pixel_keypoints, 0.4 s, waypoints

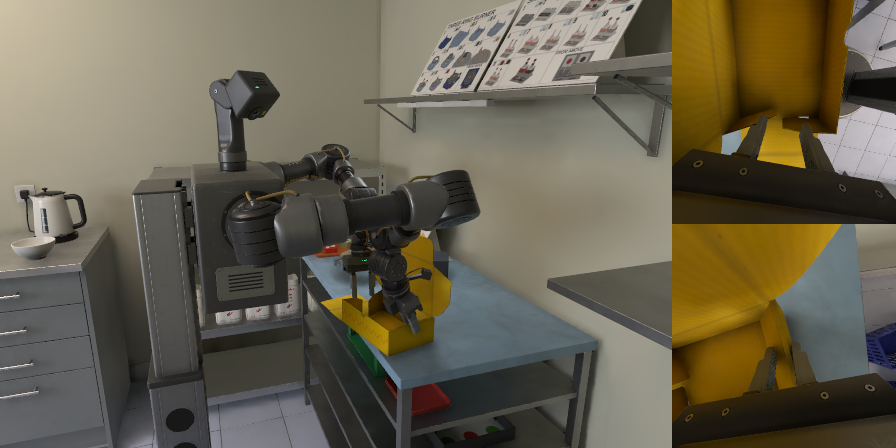R 204 273 1206, 36 82 43, 43 27 -86, 22. L 84 213 1385, 5 99 10, -95 7 -29, 45. Base. Camera 1479, -1 -97 -25

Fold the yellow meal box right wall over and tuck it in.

R561613502574660494581667500 L524548501515607501538603503 B500500500
